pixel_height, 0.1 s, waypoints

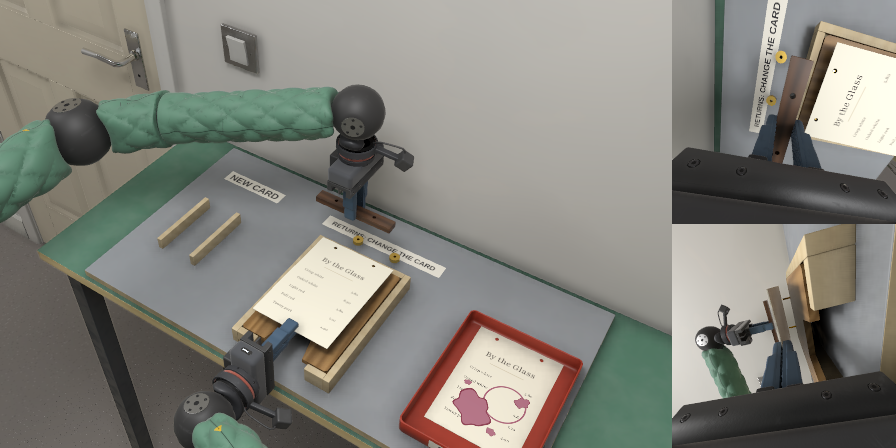R -71 945 734, 55 3 84, -2 100 -2, 0. L 37 896 968, 0 100 0, -54 0 -84, 21. Base. Camera 1026, 0 69 72, 100 0 0

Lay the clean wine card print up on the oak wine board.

R288330075501500499500 L354207130500501500480 B500500500
